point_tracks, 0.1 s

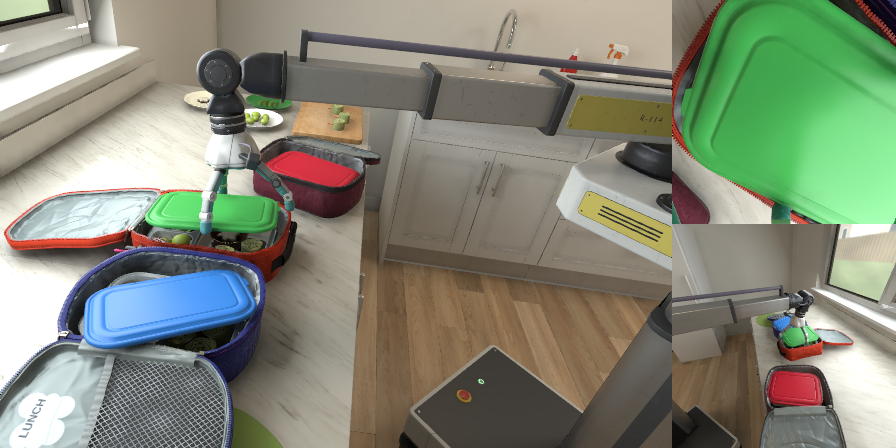R -177 -25 828, 4 91 42, -100 6 -4, 142, tips 0 -91 140, 85 45 137, -87 46 136. Camera 554, 12 -83 -54
0: (230.9, 146.2, 0.778)
1: (283.3, 206.9, 0.831)
2: (195.7, 211.9, 0.825)
3: (0.000, -0.091, 0.140)
4: (0.085, 0.045, 0.137)
5: (-0.087, 0.046, 0.136)

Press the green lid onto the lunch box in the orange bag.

0: (233.0, 145.7, 0.778)
1: (282.4, 210.7, 0.818)
2: (195.5, 210.1, 0.825)
4: (0.074, 0.043, 0.142)
5: (-0.076, 0.044, 0.141)
